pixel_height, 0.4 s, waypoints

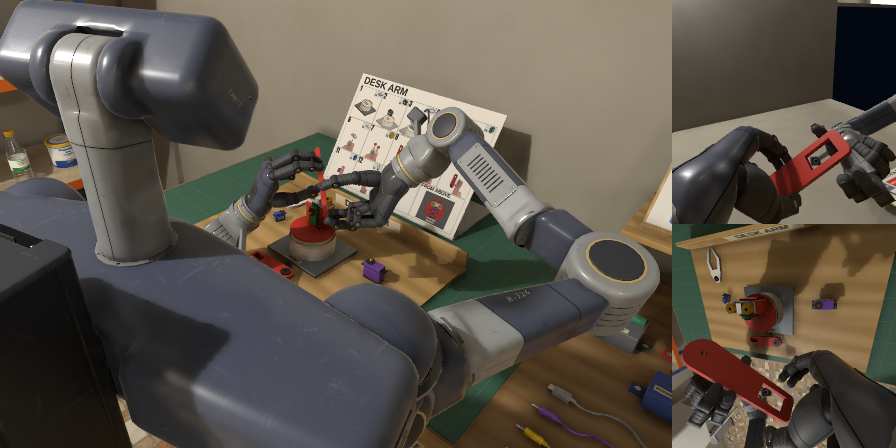R 1 435 737, -99 16 -6, 15 96 23, 58, tips 15 10 124, 24 83 125, 6 84 125, -10 40 64, -21 39 58. L -21 420 804, 97 -19 18, 14 96 24, 35, tips 15 -21 124, 24 -71 125, 7 -71 125, -10 -43 56, -22 -42 51. Base. Camera 657, 2 55 84, 100 -3 0

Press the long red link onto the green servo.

R331201223500500500501t500499500i500500500m500500500r500500502l500500502 L316175236500500500485t501483496i499508498m499508497r500500500l500500500 B500500500
